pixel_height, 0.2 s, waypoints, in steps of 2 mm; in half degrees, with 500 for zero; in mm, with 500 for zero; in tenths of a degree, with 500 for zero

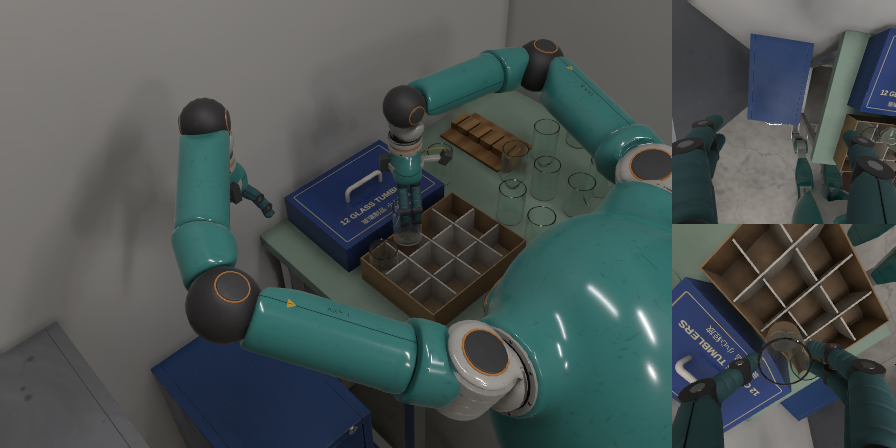R 52 1014 1017, 0 100 -2, 10 -2 -100, 48, tips 0 -33 145, 12 32 147, -12 32 147. L -241 892 855, 0 100 0, 71 0 71, 126, tips 0 75 145, 12 -74 147, -12 -74 147. Base. Camera 1968, -6 72 70, 100 8 0

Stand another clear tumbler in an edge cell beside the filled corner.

R407211472501500500485t500511498i500492499m500491499 L233234538 B500500500
